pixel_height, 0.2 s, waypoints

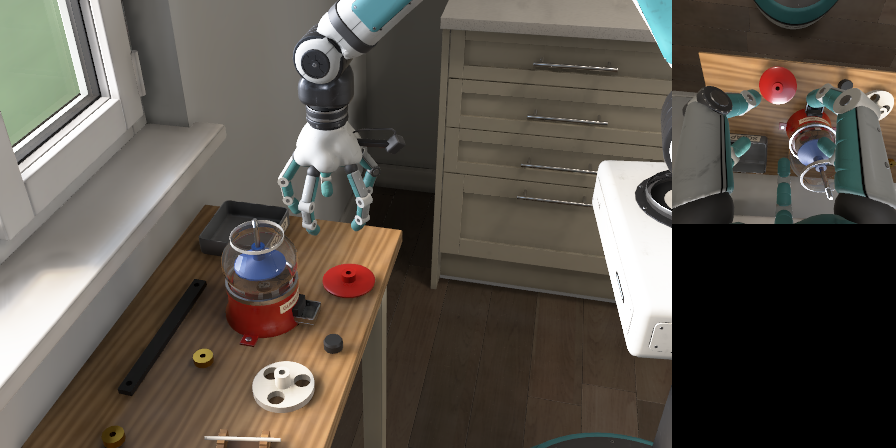R -30 638 960, 0 100 0, -90 0 -43, 93, tips 0 -55 147, 52 -17 147, 32 44 147, -32 44 147, -51 -17 147. Base. Camera 801, -2 57 82, 100 4 0

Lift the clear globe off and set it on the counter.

R310194193500499500521t500488500i512496500m507510500r493510500l488496500 B500500500
